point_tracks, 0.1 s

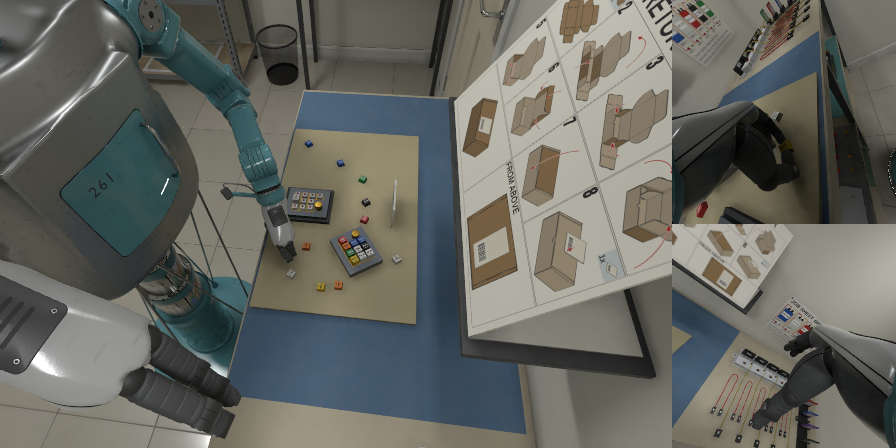R -132 107 281, 3 56 83, 95 25 -20, 96, tips 15 -12 123, 21 106 124, 4 106 125. L -123 64 943, 3 56 83, -46 -73 51, 5, tips 17 -31 106, 18 -60 107, 6 -44 73. Base. Camera 818, -3 -56 -83
0: (37.5, 311.1, 0.182)
1: (80.6, 349.6, 0.293)
2: (220.9, 403.0, 0.270)
3: (0.015, -0.012, 0.123)
4: (0.021, 0.106, 0.124)
5: (0.004, 0.106, 0.125)
10: (275.2, 221.4, 0.843)
11: (280.9, 246.0, 0.949)
12: (285.2, 254.2, 0.936)
13: (0.017, -0.031, 0.106)
14: (0.018, -0.060, 0.107)
15: (0.006, -0.044, 0.073)
base: (0.000, 0.000, 0.000)

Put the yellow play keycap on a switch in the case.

10: (275.3, 221.4, 0.844)
11: (281.2, 246.6, 0.948)
12: (284.9, 253.6, 0.937)
13: (0.017, -0.034, 0.105)
14: (0.018, -0.057, 0.106)
15: (0.006, -0.044, 0.071)
